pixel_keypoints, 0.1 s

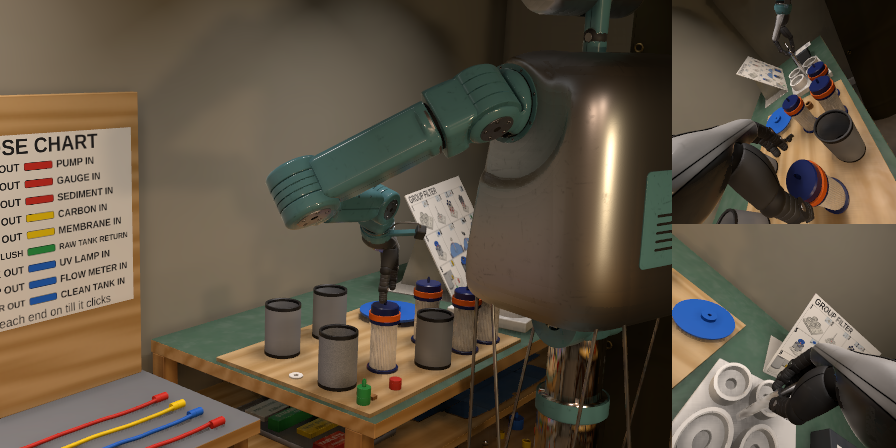R 412 55 2118, -4 98 21, -68 -18 72, 7, tips 15 36 124, 24 58 125, 5 58 124. L 99 131 1726, -3 98 21, -17 20 -97, 77, tips 15 -1 124, 24 -92 125, 6 -93 125. Base. Camera 658, 3 -98 -21

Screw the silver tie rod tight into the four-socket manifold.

R670461501670535502664532500t503517493i498492497m500494497 L551509500546608499551587502t500500500i500500500m500500500 B500500500
